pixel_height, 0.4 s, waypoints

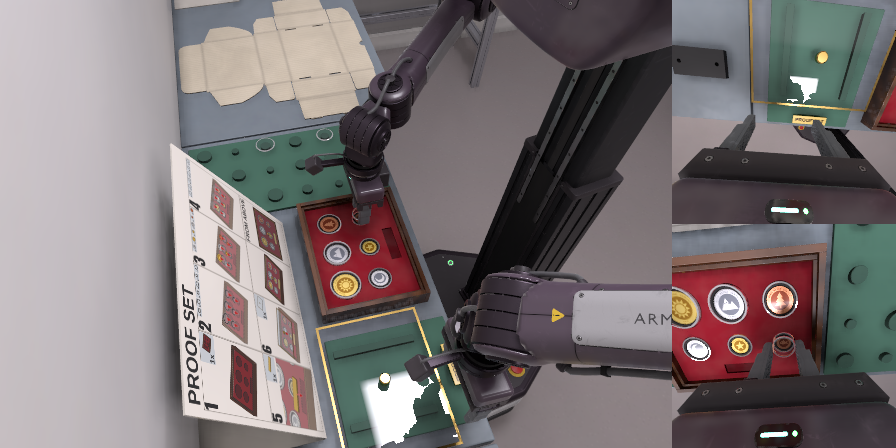R 41 773 589, 0 100 0, -23 0 97, 32. L 174 723 234, 0 100 0, -23 0 97, 81. Base. Camera 822, -1 81 58, 100 1 0

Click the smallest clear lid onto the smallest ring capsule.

R360212041500500500490 L460383099500500500500 B500500500
